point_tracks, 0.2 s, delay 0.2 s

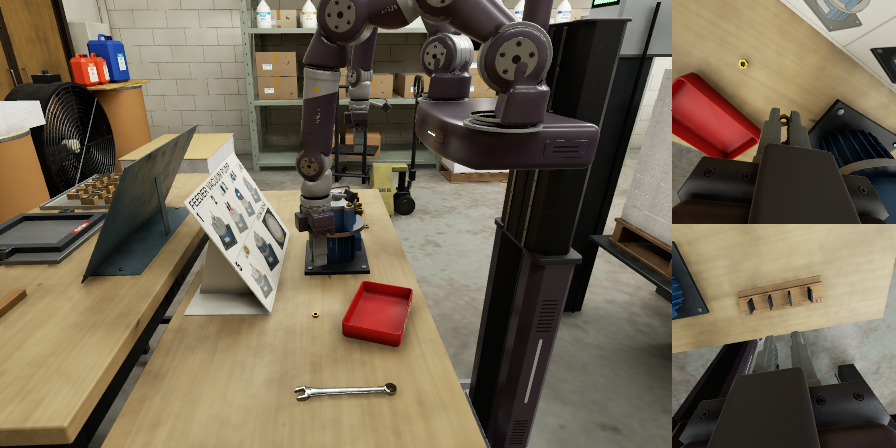R 73 -250 1315, 0 92 40, -4 -40 92, 20. L -40 77 910, 2 92 40, -37 -36 86, 12. Base. Camera 534, -1 -92 -40
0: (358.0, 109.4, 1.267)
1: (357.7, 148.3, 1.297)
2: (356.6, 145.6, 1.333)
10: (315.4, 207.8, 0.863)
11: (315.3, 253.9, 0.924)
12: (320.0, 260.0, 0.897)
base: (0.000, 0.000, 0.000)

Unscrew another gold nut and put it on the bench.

0: (357.9, 109.4, 1.267)
1: (357.7, 148.4, 1.297)
2: (356.6, 145.6, 1.333)
10: (311.8, 246.4, 0.863)
11: (313.8, 291.1, 0.920)
12: (313.7, 296.0, 0.901)
